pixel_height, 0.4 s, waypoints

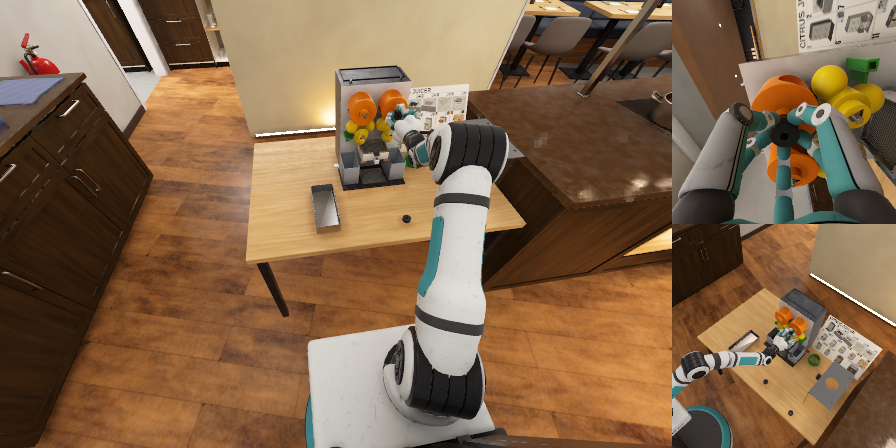R 236 495 921, -16 0 99, -87 48 -14, 27, tips 0 -22 145, 21 -9 146, 13 18 145, -13 17 145, -19 -7 144. Base. Head -9 52. Camera 823, 0 78 62, 100 0 0

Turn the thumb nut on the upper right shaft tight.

R397114327484500595485t500515492i478510487m486481487r513482487l518507489 B500500500
